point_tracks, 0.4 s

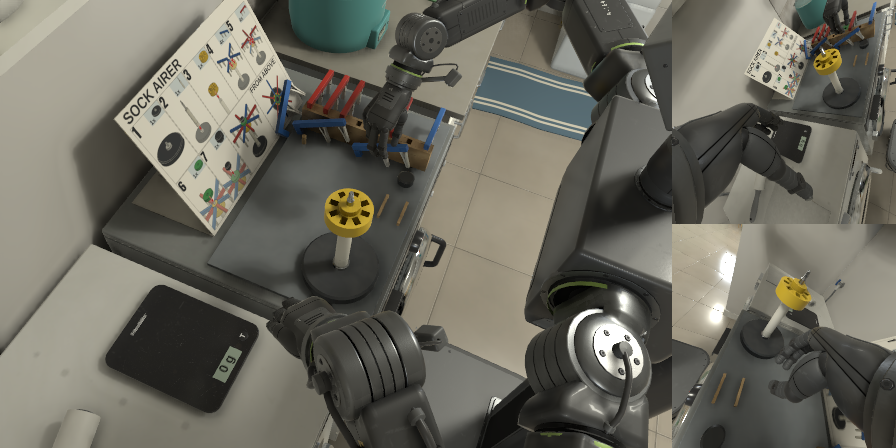R 97 -143 1008, 4 62 78, -66 61 -45, 23, tips 13 22 104, 20 57 105, 5 57 105, -8 34 56, -18 33 50. L -19 144 617, -3 61 79, 51 69 -51, 81, tips 13 10 103, 18 -89 104, 3 -90 105, -11 -90 102, -24 -88 86. Base. Camera 939, 7 -55 -83
0: (389.5, 93.5, 0.915)
1: (394.2, 139.6, 1.018)
2: (380.0, 152.3, 0.999)
3: (0.013, 0.022, 0.104)
4: (0.020, 0.057, 0.105)
5: (0.005, 0.057, 0.105)
6: (-0.008, 0.034, 0.056)
7: (-0.018, 0.033, 0.050)
10: (319.4, 297.1, 0.522)
11: (341.3, 387.8, 0.591)
12: (297.6, 315.6, 0.643)
13: (0.013, 0.010, 0.103)
14: (0.018, -0.089, 0.104)
15: (0.003, -0.090, 0.105)
16: (-0.011, -0.090, 0.102)
17: (-0.024, -0.088, 0.086)
base: (0.000, 0.000, 0.000)

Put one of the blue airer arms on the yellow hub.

0: (392.9, 88.5, 1.023)
1: (399.1, 128.9, 1.128)
2: (391.9, 142.9, 1.105)
3: (0.013, 0.021, 0.104)
10: (319.3, 297.1, 0.522)
11: (341.2, 387.9, 0.591)
12: (297.5, 315.8, 0.643)
base: (0.000, 0.000, -0.001)
